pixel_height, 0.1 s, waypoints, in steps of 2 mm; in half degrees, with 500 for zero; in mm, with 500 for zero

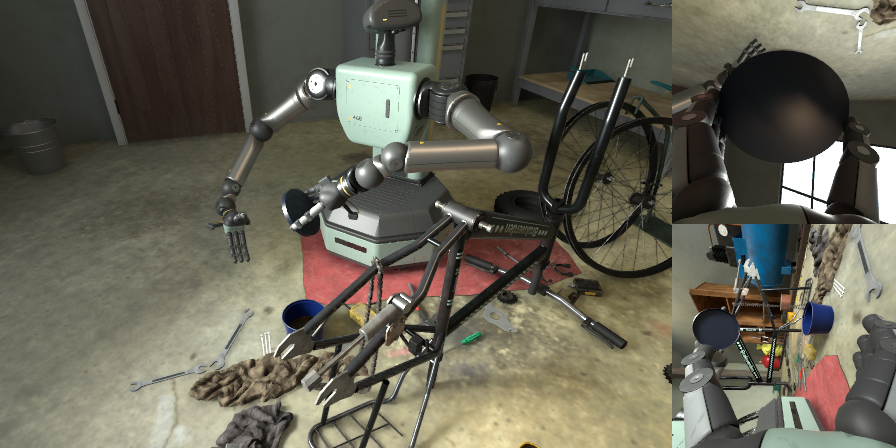R -336 802 1199, 45 5 -89, -18 98 -4, 126, tips 0 -90 135, 23 88 137, 0 89 137, -23 89 137. L -102 593 1021, -77 59 22, -25 2 -97, 126, tips 0 78 143, 23 -76 146, 0 -78 145, -23 -76 145. Camera 1002, -1 53 85, 100 2 0

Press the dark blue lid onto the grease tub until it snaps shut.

R242238101500500500500t500500500i500500500m500500500r500499500 L301217195495504492498t500484506i500505502m500514505r500504502
